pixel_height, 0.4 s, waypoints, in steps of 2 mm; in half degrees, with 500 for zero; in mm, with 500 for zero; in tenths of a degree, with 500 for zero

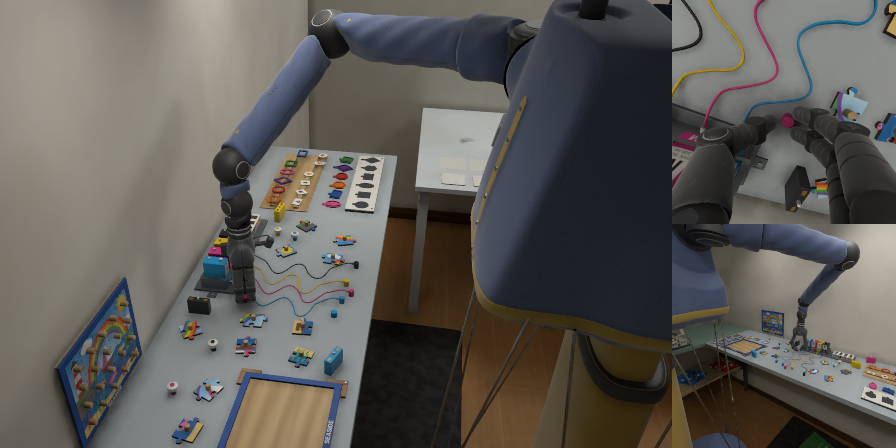R -228 1015 1280, 1 100 -5, 20 -5 -98, 18, tips 0 -21 177, 15 20 178, -15 19 178. Base. Camera 1842, 1 53 85, 100 -1 0

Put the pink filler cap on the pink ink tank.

R244291413500500500494t500506500i500495500m500496500 B500500500
